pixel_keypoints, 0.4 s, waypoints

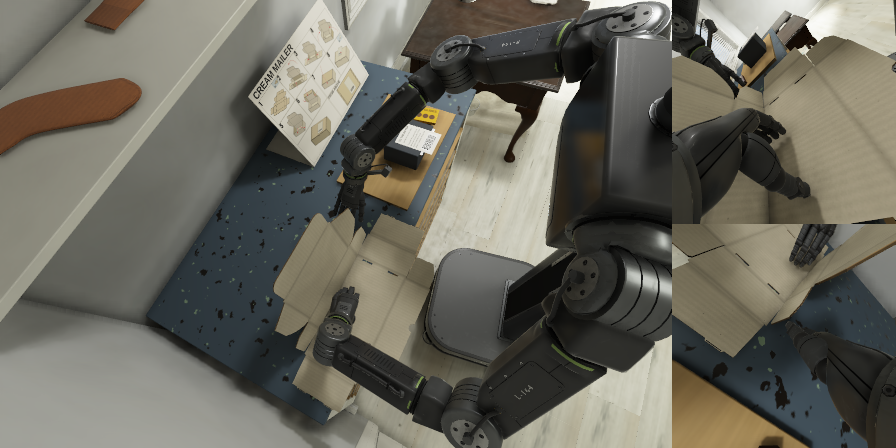R 72 -63 1033, 29 13 95, -44 90 1, 25, tips 46 87 63, 23 121 81, 4 129 86, -15 122 82, -33 104 71. L 39 231 925, 8 38 92, -25 90 -35, 71, tips 13 2 105, 18 -81 105, 4 -83 105, -10 -82 102, -23 -84 88. Base. Camera 1759, -14 -40 -91

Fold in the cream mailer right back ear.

R517457495530462495524478496t500500500i500499501m500500500r500500500 L511618519509652519517607515t500501500i500501500m500503500r500501500l500502500 B500500500
